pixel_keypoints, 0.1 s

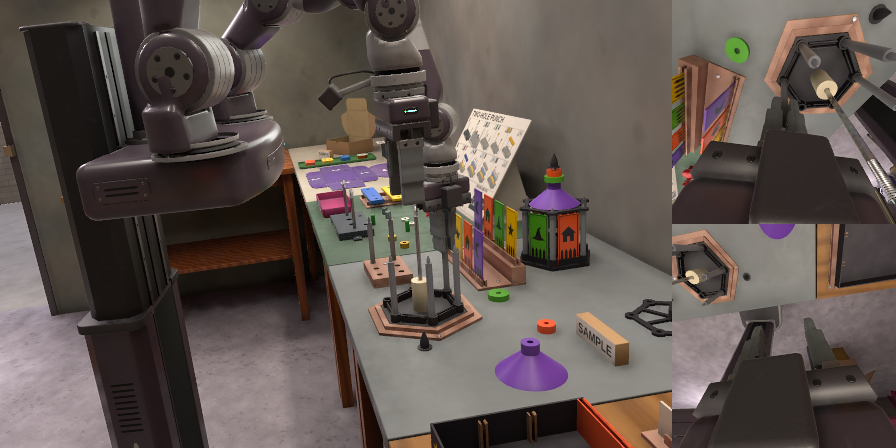R 93 -45 777, 11 96 28, 15 26 -95, 52. L 201 36 1091, 11 96 27, -92 20 -33, 10. Base. Camera 475, -11 -96 -27

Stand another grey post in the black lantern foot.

R562311500 L603438502602534503611530500 B500500500
